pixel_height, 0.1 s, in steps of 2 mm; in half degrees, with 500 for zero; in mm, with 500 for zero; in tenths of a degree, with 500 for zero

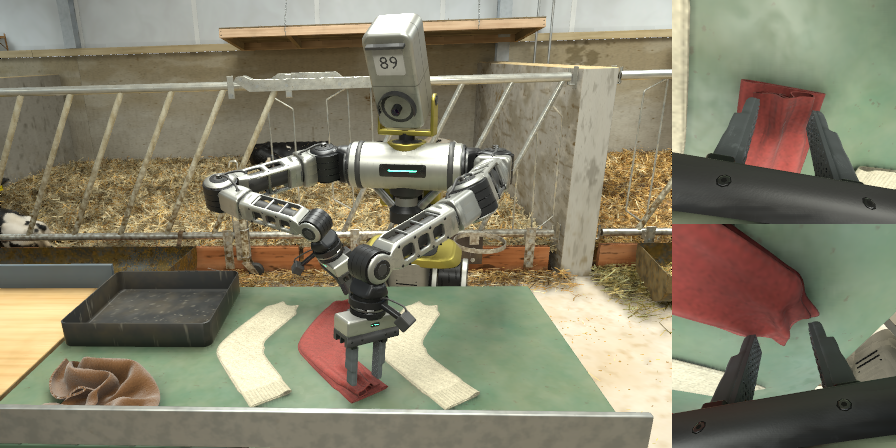R 21 552 1135, 37 91 18, -42 0 91, 44. L 36 550 798, -6 99 -8, -85 -10 -51, 44. Base. Camera 1406, -1 31 95, 100 3 0

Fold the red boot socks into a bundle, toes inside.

R350285437499505502505 L366360441501491500500 B500500500
